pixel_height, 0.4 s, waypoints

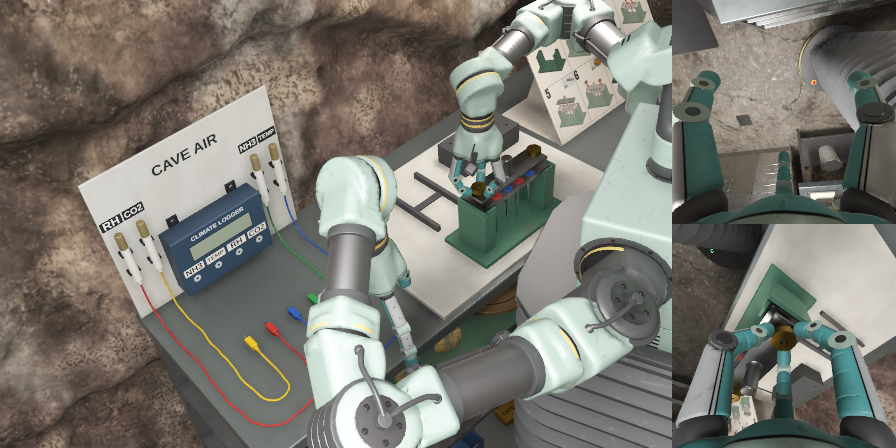R 140 990 1146, 0 100 0, -71 0 71, 27, tips 0 -21 147, 19 10 147, -19 11 147. L -57 813 685, 0 100 0, 50 0 86, 142, tips 0 82 147, 71 -41 147, -71 -41 147. Base. Camera 1159, -10 67 73, 99 14 0

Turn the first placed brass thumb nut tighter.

R477186167500572500483t500524487i469484478m528483481 L377320346 B500500500
